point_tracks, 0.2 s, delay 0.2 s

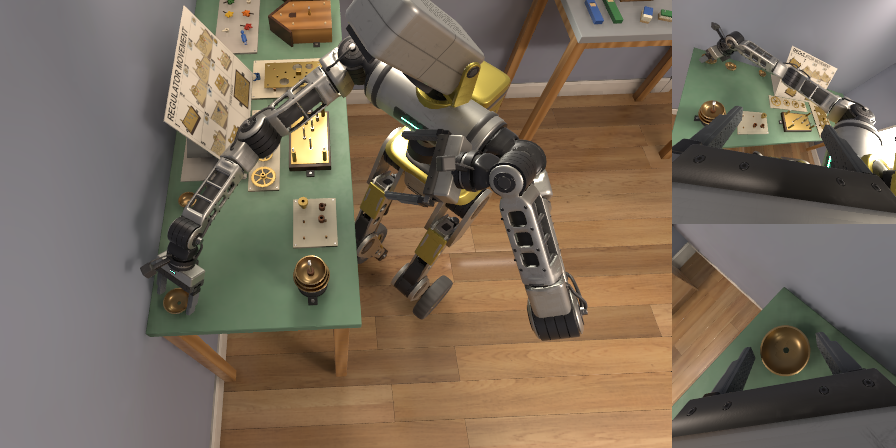R -398 187 1135, -29 80 53, -84 -48 26, 86. L 122 -111 862, -77 -15 62, 28 -95 12, 110. Base. Camera 1118, -1 -47 -88
0: (180.3, 261.9, 1.071)
1: (191.0, 309.5, 1.121)
2: (159.3, 287.0, 1.149)
10: (459.5, 169.2, 0.787)
11: (408.9, 132.4, 0.870)
12: (390.7, 197.0, 0.854)
base: (0.000, 0.000, 0.000)

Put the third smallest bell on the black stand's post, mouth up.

0: (181.3, 263.0, 1.076)
1: (191.9, 310.3, 1.126)
2: (160.3, 288.0, 1.154)
10: (459.5, 169.1, 0.787)
11: (408.9, 132.3, 0.870)
12: (390.7, 196.9, 0.854)
